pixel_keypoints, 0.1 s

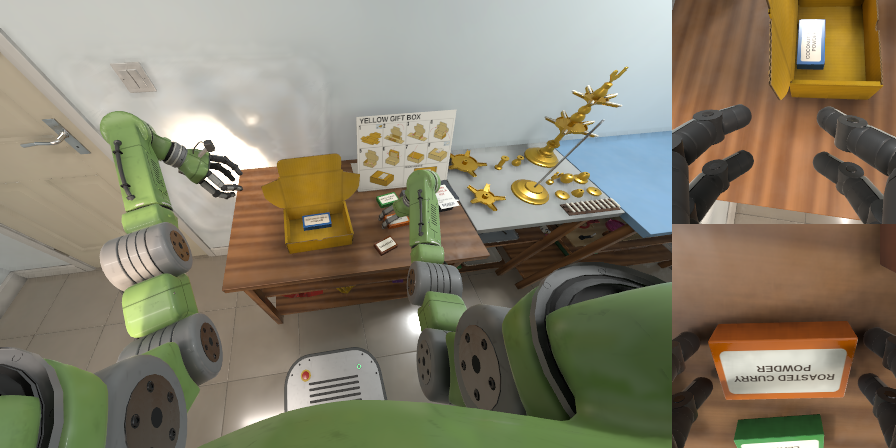R 244 -19 894, -6 40 92, -97 21 -15, 112, tips 18 -65 147, 18 63 147, -18 63 147, -18 -63 147. L -313 -127 690, 55 28 78, 22 86 -47, 44, tips 19 30 146, 18 -30 147, -18 -30 147, -18 30 147. Base. Head -8 55. Camera 1521, 0 -57 -82

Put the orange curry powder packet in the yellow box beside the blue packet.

R570470500574487500545497502t500502500i500495500m500496500r500505500 L358409499398449499398426499t500501500i500500500m500500500r500500500 B500500500
